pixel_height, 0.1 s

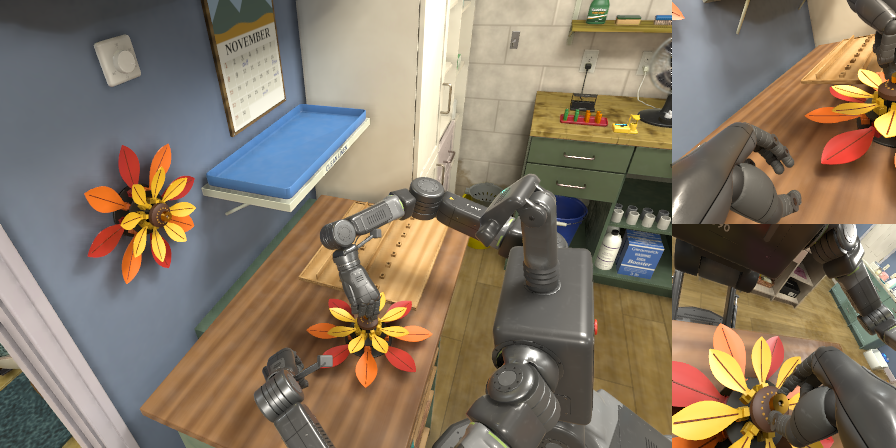R 28 822 770, 0 100 1, 50 1 -87, 8, tips 15 30 124, 15 62 126, 7 45 63, -10 43 56, -22 42 51. L -138 857 620, 23 93 30, 45 17 -88, 26, tips 15 -26 124, 24 -68 126, 6 -67 125, -10 -40 66, -21 -39 60. Base. Camera 920, -4 57 82, 100 6 0

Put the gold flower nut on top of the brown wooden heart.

R367313098499561500492t502514496i502486495m500500500r500500500l501500500 L300374063500500500501t500500500i500500500m500500500r500500500l500500500 B500500500
